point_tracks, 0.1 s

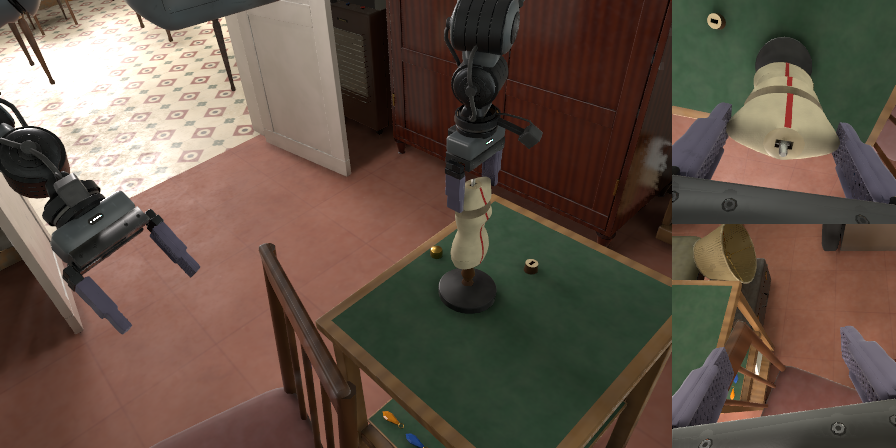R -215 83 619, 67 74 5, -59 57 -58, 94. L 239 -59 903, 12 76 64, -74 50 -46, 87. Base. Camera 820, -12 -76 -63
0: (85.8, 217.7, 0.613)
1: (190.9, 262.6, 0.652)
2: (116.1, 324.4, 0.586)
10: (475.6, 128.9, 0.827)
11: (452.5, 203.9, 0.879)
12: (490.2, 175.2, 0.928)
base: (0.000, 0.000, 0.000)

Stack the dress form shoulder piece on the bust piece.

0: (85.9, 217.6, 0.613)
1: (191.0, 262.5, 0.652)
2: (116.2, 324.3, 0.586)
10: (475.0, 137.0, 0.837)
11: (454.6, 209.1, 0.891)
12: (487.6, 183.6, 0.935)
